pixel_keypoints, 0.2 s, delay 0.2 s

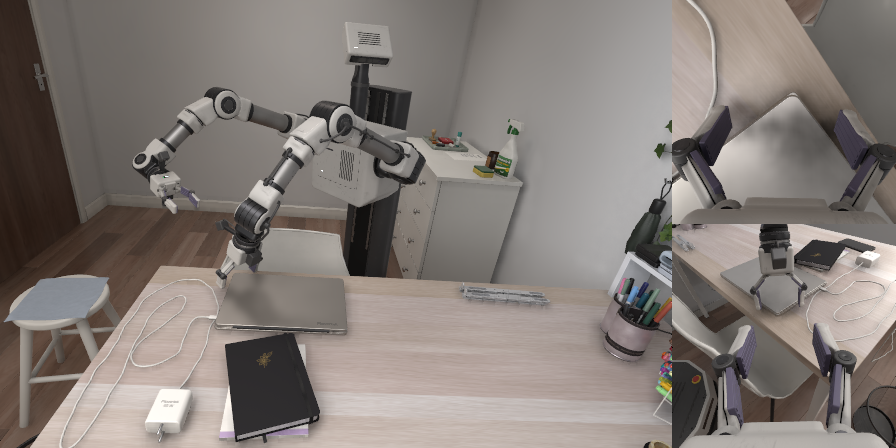R -430 -55 1071, 70 58 -42, -66 28 -70, 56. L -267 144 1016, -33 75 58, 61 -30 73, 96. Camera 1353, 8 -89 -44

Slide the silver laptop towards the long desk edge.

R328437500361465500337475500 L430538503436572503404597504
